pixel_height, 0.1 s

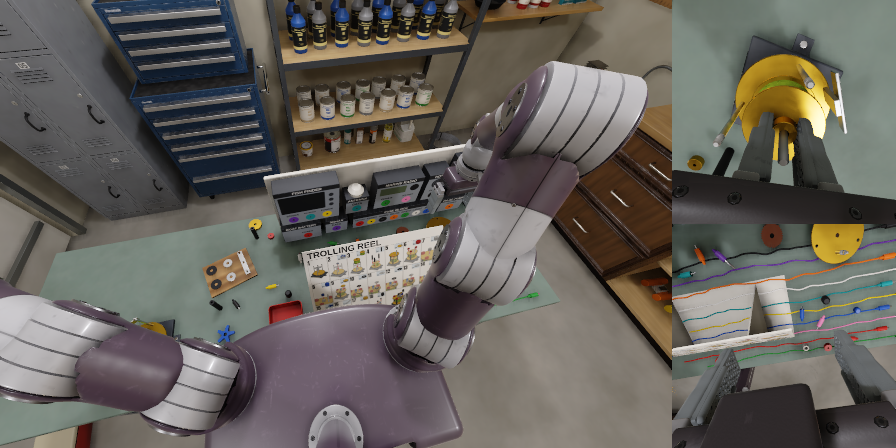R 305 541 413, 0 100 0, 98 0 22, 94. L -590 781 115, -2 100 -1, -38 0 92, 22. Base. Camera 895, 0 84 54, 100 0 0

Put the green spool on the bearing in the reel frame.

R449203353 L127338111500500500478 B500500500
